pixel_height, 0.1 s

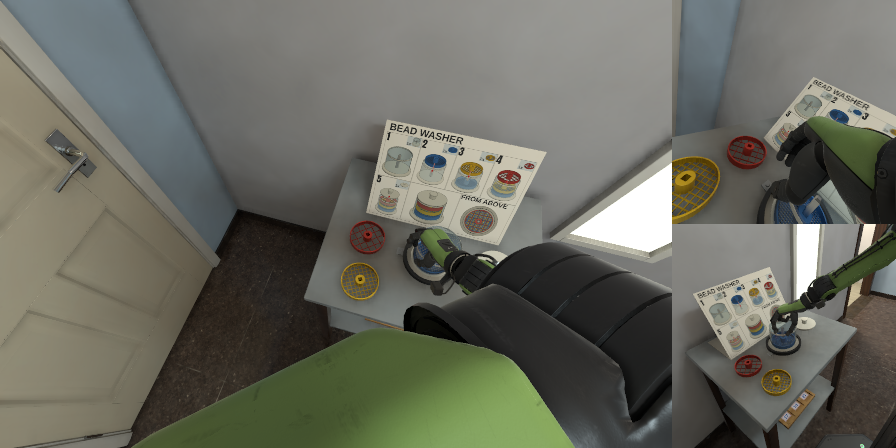R 207 751 327, -24 96 18, -18 -22 96, 29, tips 15 25 124, 24 69 125, 7 69 125, -10 40 66. Base. Camera 885, 0 88 48, 100 0 0

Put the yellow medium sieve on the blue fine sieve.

R405256134506495506499t500500500i500500500m500500500r500500500 B500500500
